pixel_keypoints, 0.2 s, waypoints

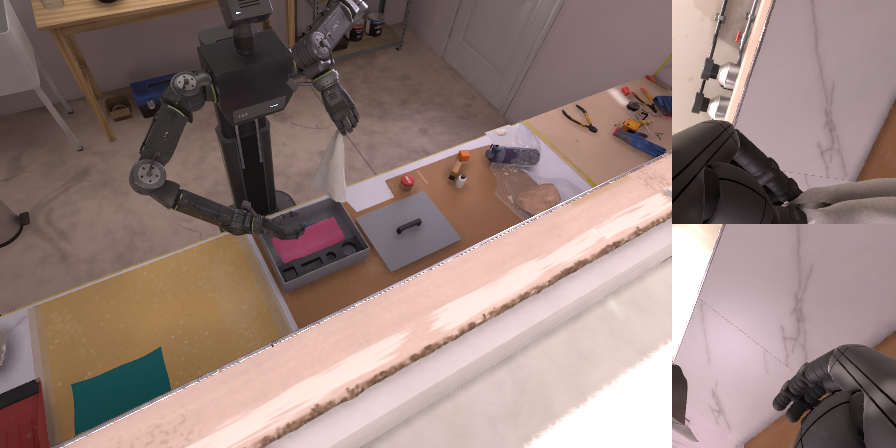R -118 -14 1273, 88 -42 22, 47 75 -47, 35, tips 12 15 105, 18 63 105, 3 63 105, -10 64 102, -23 65 92. L 23 -241 1019, 36 47 81, -30 -76 58, 0, tips 12 -32 105, 19 -43 106, 3 -41 106, -11 -38 102, -23 -40 92. Base. Camera 1248, 7 -56 -83

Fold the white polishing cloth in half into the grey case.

R433515512461477502470501498t500500500i500500500m500500500r500500500l500500500 L490307500t502486495i498508497m501504498r500500500l500500500 B500500500
